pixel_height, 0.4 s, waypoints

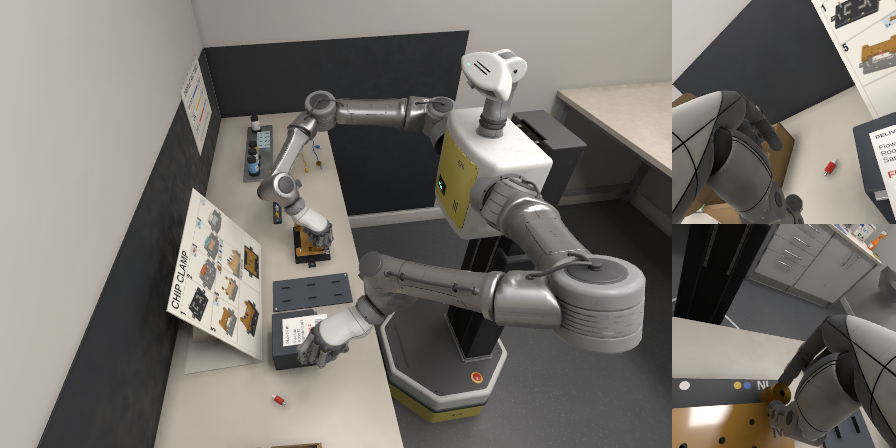R -71 838 824, 0 100 -1, 90 0 -43, 8, tips 16 35 131, 16 70 134, 7 48 68, -11 46 60. L -51 749 396, -30 94 -16, 83 34 45, 34, tips 14 -16 125, 16 -86 127, 7 -47 80, -11 -43 71. Base. Camera 891, -2 67 74, 100 2 0

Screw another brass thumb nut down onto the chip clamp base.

R319244053501400501492t501505499i501494499r500498501 L319356142500500500501t500501500i500500500m500500500r500500500 B500500500
